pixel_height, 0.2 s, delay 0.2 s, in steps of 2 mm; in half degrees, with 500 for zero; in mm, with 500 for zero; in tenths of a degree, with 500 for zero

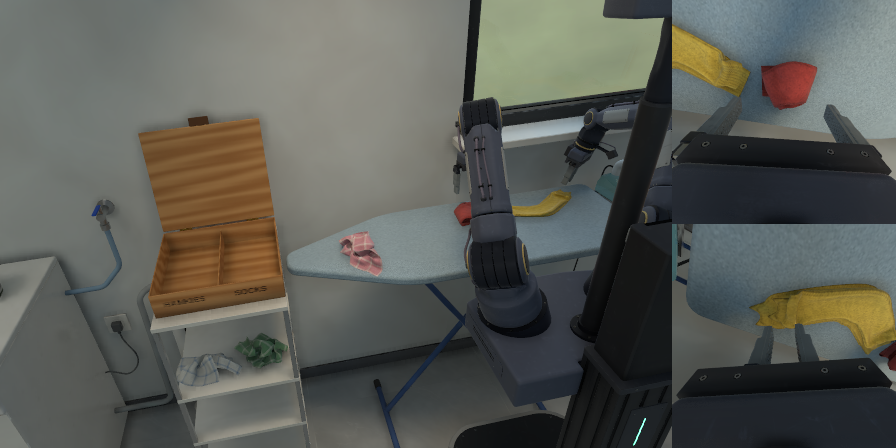R 738 795 1468, -23 97 9, -68 -9 -72, 28. L 393 744 1368, 1 100 0, -96 1 -27, 110. Base. Camera 1745, -4 53 85, 100 7 0

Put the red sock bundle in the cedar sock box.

R565182465496501498508 L470201472499498501500 B500500500
